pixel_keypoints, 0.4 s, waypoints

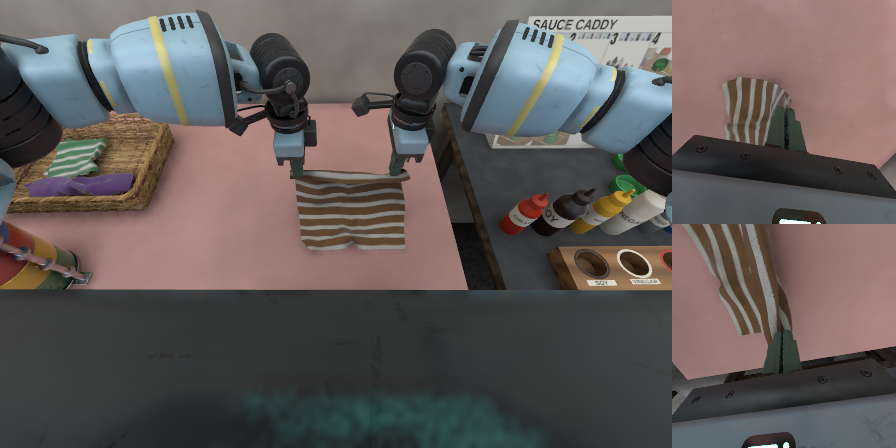R 123 -117 552, -1 50 86, -2 -86 50, 2. L -80 -114 554, 0 50 87, -3 -87 50, 2. Base. Head 0 60. Camera 1354, 0 -50 -87

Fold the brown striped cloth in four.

R568343550556419539555404543 L455347549462407543462422538 B500500500
